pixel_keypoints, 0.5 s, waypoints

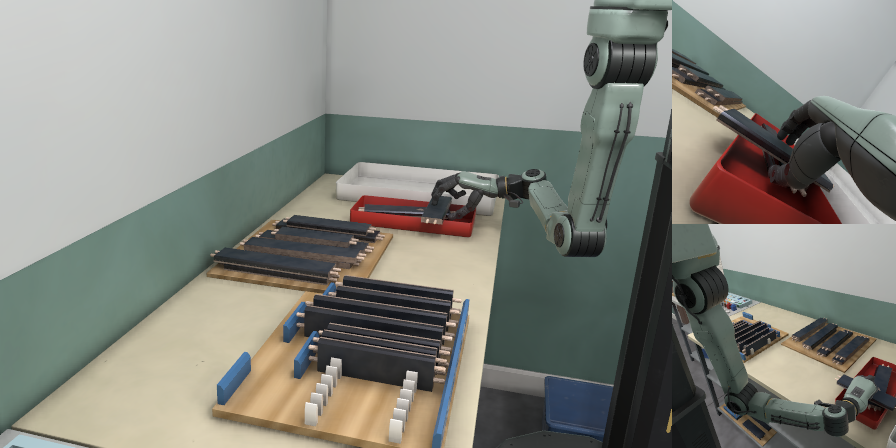R 322 -49 1883, -65 63 42, -70 -71 -2, 47, tips 19 22 148, 30 88 150, 8 89 150, -13 48 79. Base. Camera 1443, 2 -94 -33

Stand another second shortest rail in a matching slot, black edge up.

R636442503609486503597463501t501505500i500497500m500496499r500500499 B500500500
